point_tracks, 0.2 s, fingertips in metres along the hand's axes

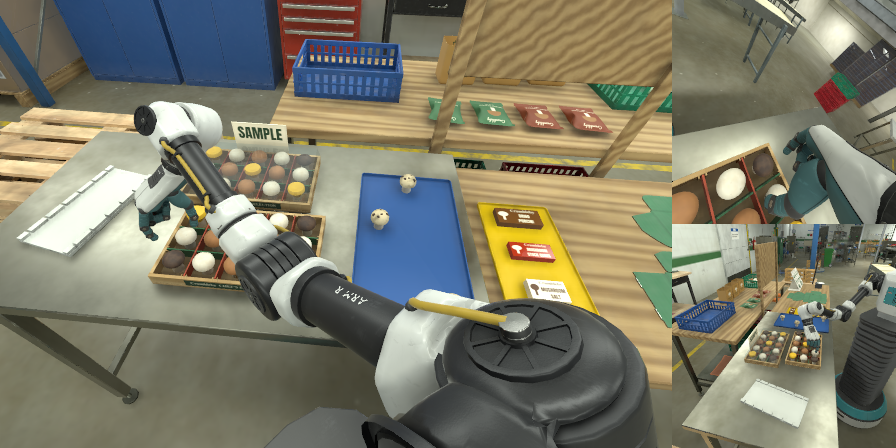R -332 9 669, -2 68 73, -87 35 -34, 42, tips 15 8 125, 15 86 126, 6 43 73, -10 40 63, -22 40 57. Base. Head -43 46. Camera 1471, 2 -68 -73
0: (148.9, 182.1, 0.581)
1: (187.9, 222.1, 0.680)
2: (156.5, 232.8, 0.659)
3 thumb: (0.015, 0.008, 0.125)
4 index: (0.015, 0.086, 0.126)
5 middle: (0.006, 0.043, 0.073)
6 ring: (-0.010, 0.040, 0.063)
7 little: (-0.022, 0.040, 0.057)
base: (0.000, 0.000, 0.000)
head: (-0.751, 0.800)

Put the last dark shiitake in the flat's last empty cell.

0: (171.7, 161.3, 0.590)
1: (206.9, 203.8, 0.689)
2: (176.6, 213.8, 0.667)
5 middle: (0.006, 0.043, 0.074)
6 ring: (-0.010, 0.040, 0.065)
7 little: (-0.022, 0.040, 0.058)
head: (-0.748, 0.800)
